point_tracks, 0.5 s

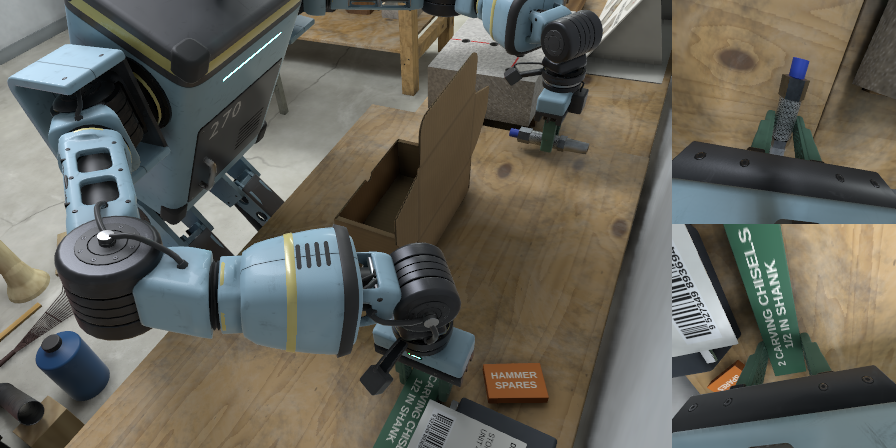R 119 212 670, 15 70 70, -86 -26 44, 45. L 414 -162 973, 13 71 70, 54 -64 55, 26. Base. Camera 658, -14 -70 -70
0: (421.6, 332.1, 0.587)
1: (447.1, 391.3, 0.656)
2: (401.8, 371.8, 0.685)
10: (560.1, 83.7, 0.889)
11: (552.2, 133.0, 0.985)
12: (545.0, 145.9, 0.960)
base: (0.000, 0.000, 0.000)

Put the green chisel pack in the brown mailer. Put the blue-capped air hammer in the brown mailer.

0: (338.2, 256.5, 0.601)
1: (368.1, 320.8, 0.673)
2: (333.2, 306.7, 0.697)
10: (511.8, 46.4, 0.885)
11: (517.6, 100.5, 0.971)
12: (503.2, 108.5, 0.964)
